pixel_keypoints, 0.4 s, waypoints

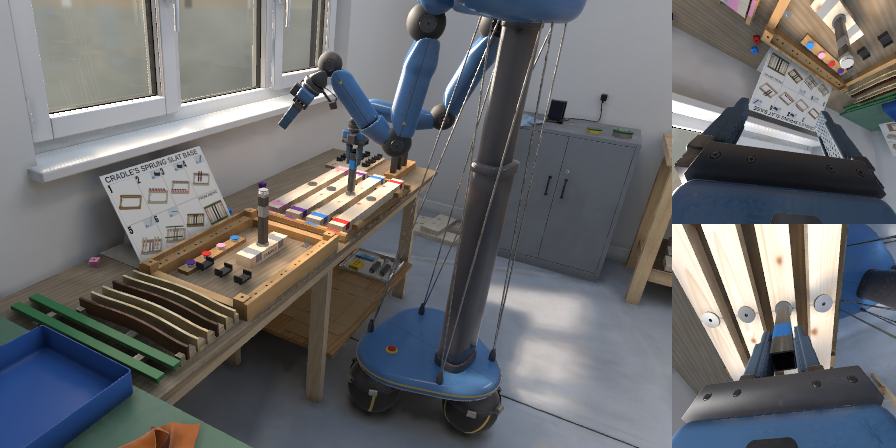R 69 -248 2036, -7 91 41, 90 24 -37, 30. L -159 -331 1641, -63 69 34, -5 41 -91, 94. Base. Camera 790, 7 -91 -41

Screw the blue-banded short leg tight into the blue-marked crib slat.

R519361500516404500517406500 L473300500 B500501500
